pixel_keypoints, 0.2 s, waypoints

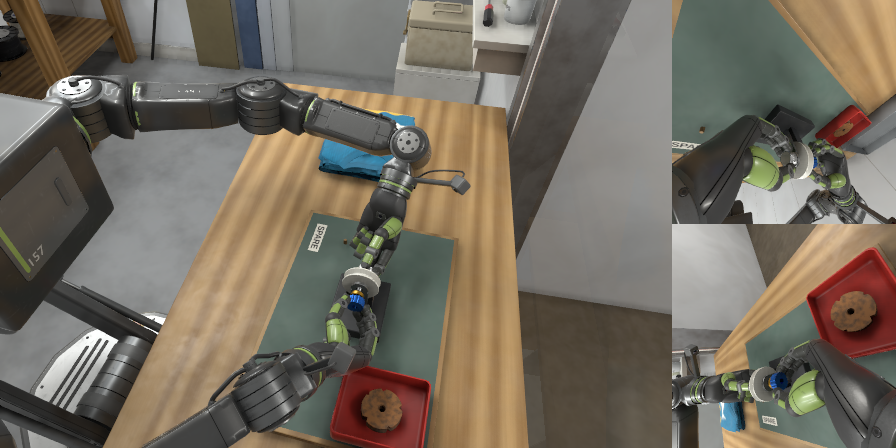R 26 128 761, 12 -66 74, 68 60 42, 20, tips 15 31 123, 24 68 125, 6 66 125, -10 43 56, -22 42 51. L 50 72 813, -47 65 -60, 1 -68 -74, 15, tips 15 -32 124, 23 -62 125, 6 -62 124, -10 -43 56, -22 -42 51. Base. Camera 742, 1 -67 -74

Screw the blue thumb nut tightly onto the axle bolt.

R507721505511612509521625500t501511497i499494499m500494498r500500500l500500501 L558494500530559507529569494t502483494i499508498m500508497r500500500l501500500 B500500500
